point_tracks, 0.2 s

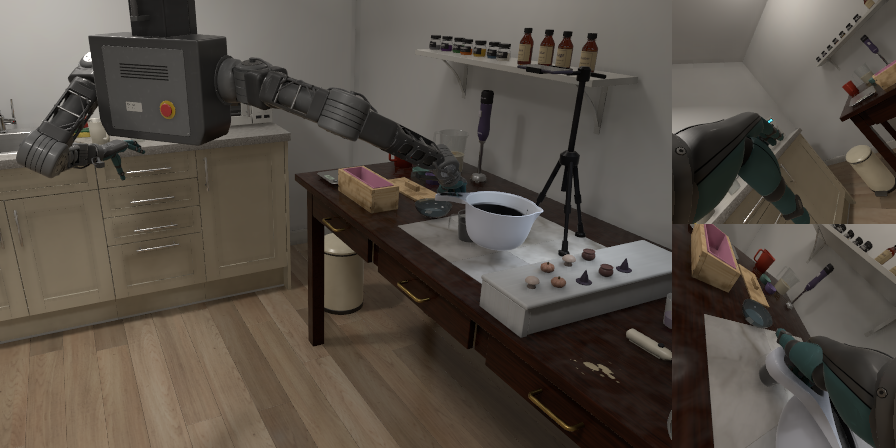R 351 -38 1693, 23 89 39, 37 -45 81, 0, tips 64 99 75, 23 49 65, 5 49 67, -11 53 89. L -718 -212 2015, 27 49 83, -43 83 -35, 96, tips 15 12 123, 21 -106 124, 4 -106 125, -13 -107 122. Base. Camera 1576, 1 -93 -38
0: (447.6, 172.5, 1.647)
1: (453.0, 211.6, 1.685)
2: (454.4, 208.7, 1.702)
3: (0.064, 0.099, 0.075)
4: (0.023, 0.049, 0.065)
5: (0.005, 0.049, 0.067)
6: (-0.011, 0.053, 0.089)
10: (110.6, 142.1, 1.916)
11: (121.7, 176.1, 1.995)
12: (140.1, 149.9, 2.036)
13: (0.015, 0.012, 0.123)
14: (0.021, -0.106, 0.124)
15: (0.004, -0.106, 0.125)
16: (-0.013, -0.107, 0.122)
base: (0.000, 0.000, 0.000)

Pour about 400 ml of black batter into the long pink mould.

0: (443.4, 161.4, 1.628)
1: (450.9, 200.7, 1.666)
2: (452.0, 197.8, 1.683)
3: (0.064, 0.095, 0.080)
4: (0.023, 0.049, 0.063)
5: (0.005, 0.050, 0.064)
6: (-0.012, 0.051, 0.082)
10: (111.1, 142.3, 1.916)
11: (122.2, 176.3, 1.995)
12: (140.5, 150.1, 2.036)
